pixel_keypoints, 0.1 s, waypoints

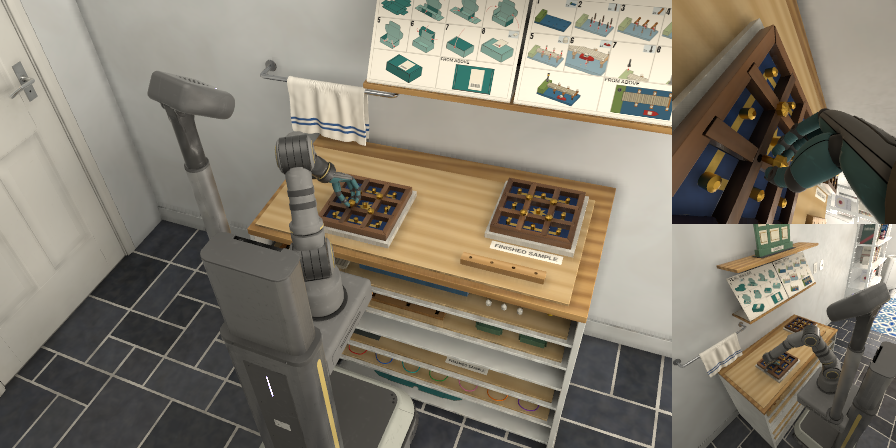R 45 -69 1921, 36 90 25, 74 -43 51, 14, tips 11 25 104, 18 50 105, 3 53 105. Base. Camera 1341, -11 -72 -68

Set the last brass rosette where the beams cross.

R500412501512467502517464498t501506498i500499500m500497499 B500501500
